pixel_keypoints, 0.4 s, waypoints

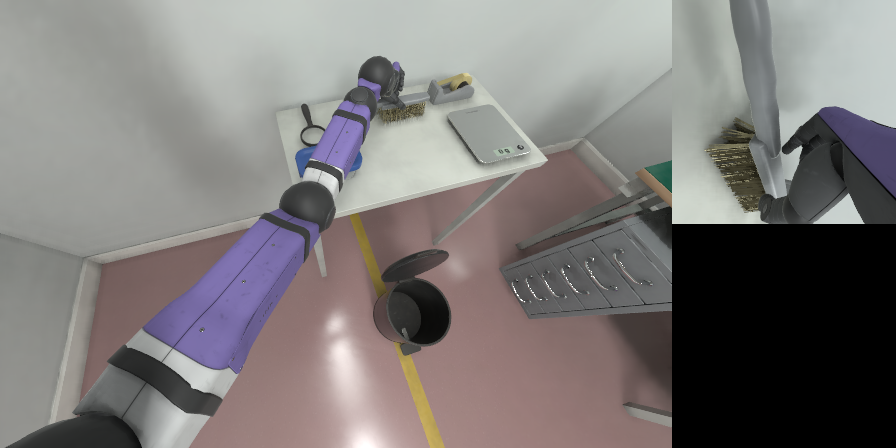R 189 -384 685, 70 12 71, -27 -87 41, 31, tips 15 13 122, 15 82 123, 6 37 87, -9 31 78, -18 32 70. Base. Camera 1268, 0 -43 -90

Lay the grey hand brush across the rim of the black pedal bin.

R537284518564327513556308518t500500500i500500500m500500500r500500500l501500500 B500500500
